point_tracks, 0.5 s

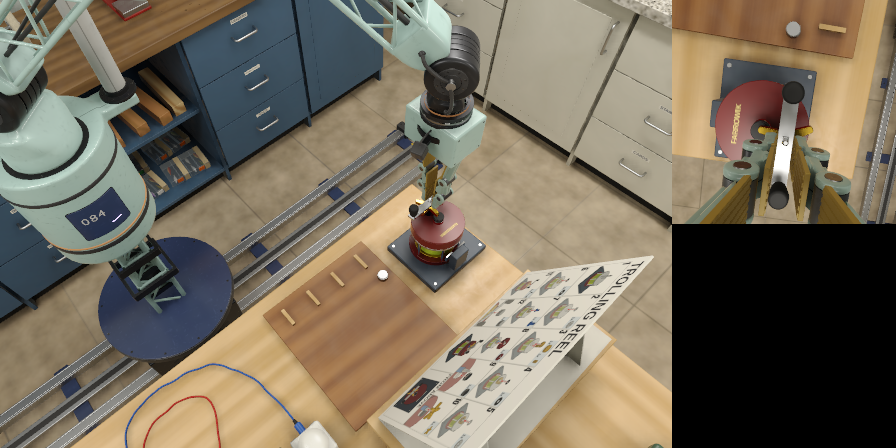R 207 -64 1079, 8 55 83, -65 -60 46, 15. Camera 1056, -7 -55 -83
0: (438.4, 155.1, 0.979)
1: (439.3, 197.4, 1.071)
2: (427.0, 187.8, 1.087)

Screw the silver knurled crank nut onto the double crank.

0: (438.7, 155.1, 0.979)
1: (442.0, 199.6, 1.068)
2: (424.4, 185.8, 1.090)
